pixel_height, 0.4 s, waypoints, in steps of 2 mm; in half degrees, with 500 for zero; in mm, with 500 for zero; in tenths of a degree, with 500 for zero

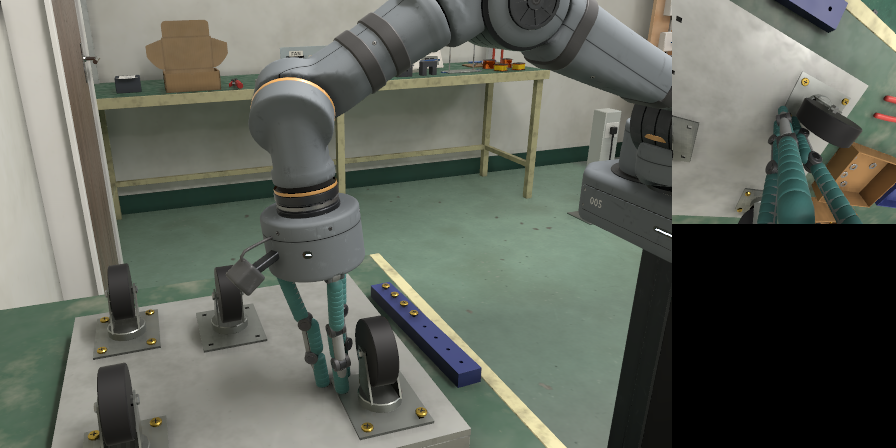R -9 390 552, 11 99 -1, 99 -11 -7, 14. Base. Camera 1215, -1 36 93, 100 2 0

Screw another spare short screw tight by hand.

R332373413500491500515 B500499500
